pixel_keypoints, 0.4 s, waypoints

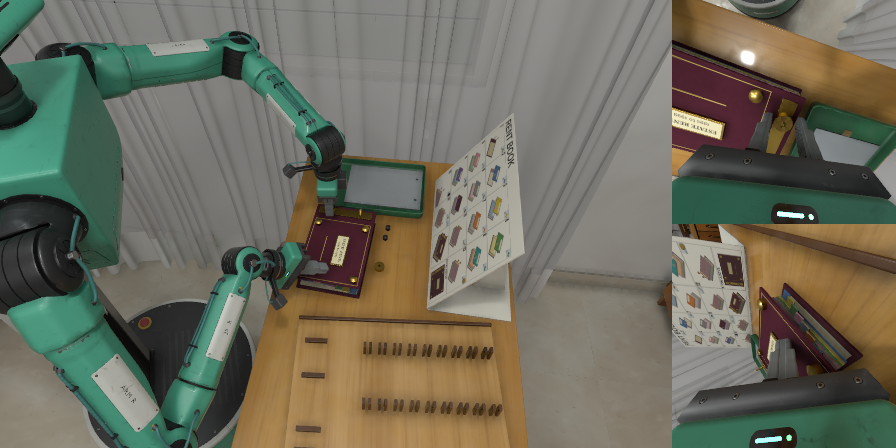R -33 104 1135, 78 10 62, -50 69 52, 0. L -16 -48 1247, 4 63 78, 4 -78 62, 33. Base. Camera 1014, -3 -63 -78

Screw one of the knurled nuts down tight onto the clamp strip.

R442561502487561502483569502 L491422501485465496502478506 B500500500
